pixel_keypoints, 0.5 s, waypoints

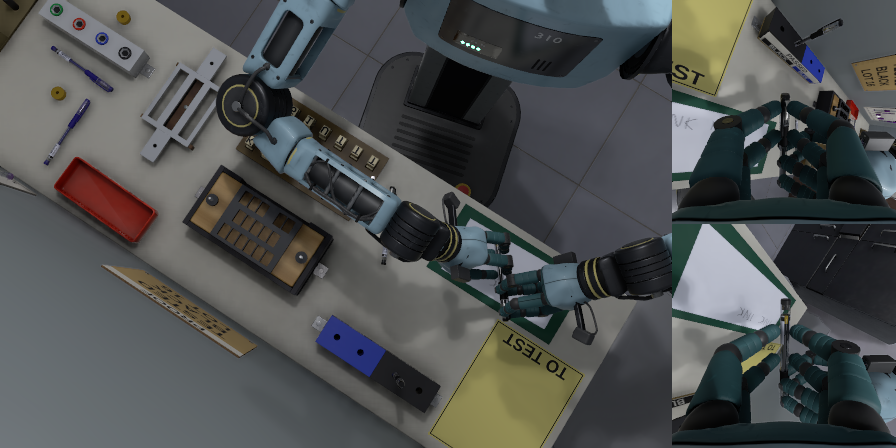R 268 63 1039, 73 24 64, 68 -30 -67, 9, tips 19 -11 131, 19 14 130, -19 13 131, -19 -12 131. L 281 125 1013, -68 30 67, -73 -22 -65, 3, tips 19 10 130, 19 -9 130, -19 -10 130, -19 11 131. Base. Camera 1186, -1 -11 -99

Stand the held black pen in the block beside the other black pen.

R611529494645558498666548490t500492500i500505501m500506501r500494500 L739587499667613501673615498t500490496i500517491m500517492r500482491 B500500500
